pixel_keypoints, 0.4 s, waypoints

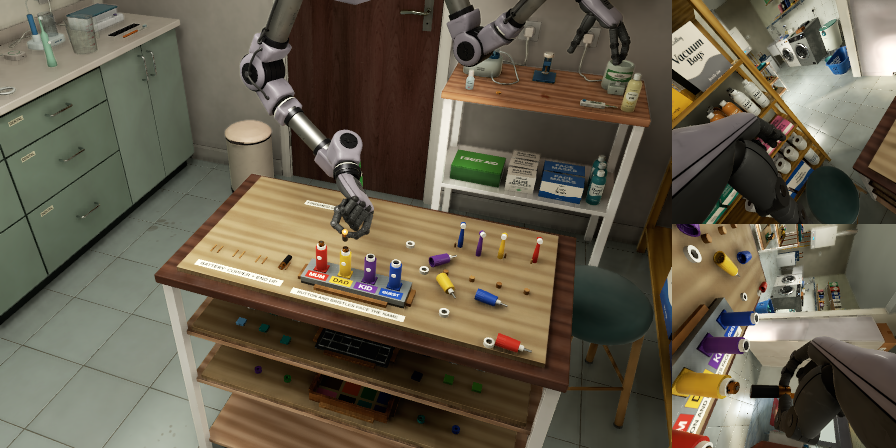R 16 28 1313, -46 88 -12, 73 29 -62, 1, tips 14 35 107, 22 56 109, 5 45 62, -12 43 56, -28 40 51. L 647 -426 1451, 0 82 58, -75 -38 54, 96, tips 15 12 123, 26 -105 124, 5 -106 125, -16 -106 122, -40 -102 103. Base. Camera 953, 0 -82 -58

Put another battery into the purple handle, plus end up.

R549465520520523496524524499t505513494i499485490m500499501r500500500l500500500 L768172500733238500779253500
